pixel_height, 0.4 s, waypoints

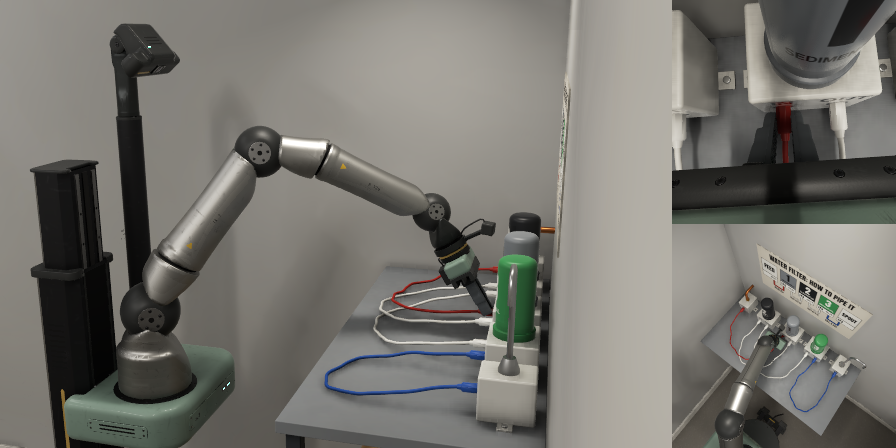R 301 542 1445, 50 86 -14, -26 -1 -96, 14. Base. Camera 593, 0 25 97, 100 0 0

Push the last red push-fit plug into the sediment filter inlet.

R485306050500500496486 B501500500
